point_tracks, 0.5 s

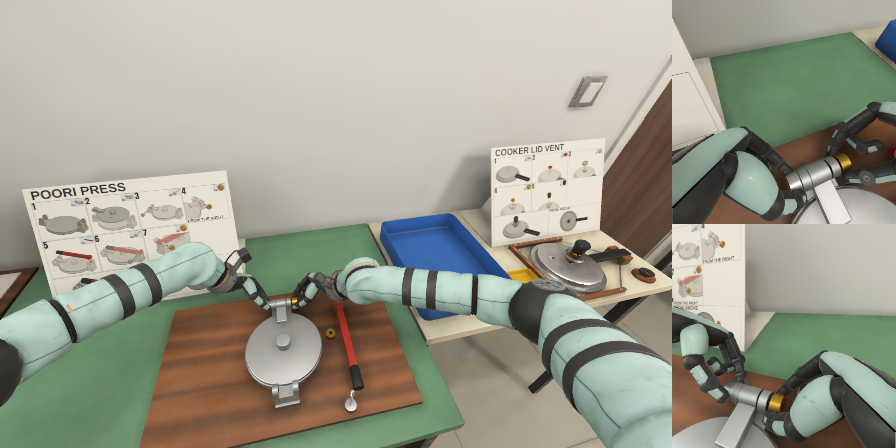R -96 182 670, -71 69 18, -20 -44 88, 7, tips 13 26 104, 13 54 104, 6 37 60. L -161 185 663, 64 74 19, 18 9 -98, 10, tips 13 -23 104, 13 -53 105, 6 -37 62. Base. Head -13 33. Camera 609, 2 -78 -63
0: (329.9, 266.8, 0.649)
1: (294.5, 304.4, 0.659)
2: (293.6, 296.6, 0.682)
3: (0.013, 0.026, 0.104)
4: (0.013, 0.054, 0.104)
5: (0.006, 0.037, 0.060)
10: (228.9, 265.8, 0.640)
11: (265.5, 305.0, 0.648)
12: (266.2, 300.4, 0.677)
13: (0.013, -0.023, 0.104)
14: (0.013, -0.053, 0.105)
15: (0.006, -0.037, 0.062)
base: (0.000, 0.000, 0.000)
head: (-0.232, 0.583)

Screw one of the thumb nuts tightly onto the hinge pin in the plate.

0: (326.2, 259.9, 0.705)
1: (294.3, 299.4, 0.664)
2: (294.3, 299.1, 0.684)
3: (0.013, 0.027, 0.104)
4: (0.014, 0.052, 0.104)
5: (0.006, 0.037, 0.058)
10: (224.0, 285.6, 0.579)
11: (266.0, 308.3, 0.652)
12: (265.8, 300.5, 0.666)
13: (0.014, -0.024, 0.104)
14: (0.014, -0.051, 0.105)
15: (0.006, -0.037, 0.060)
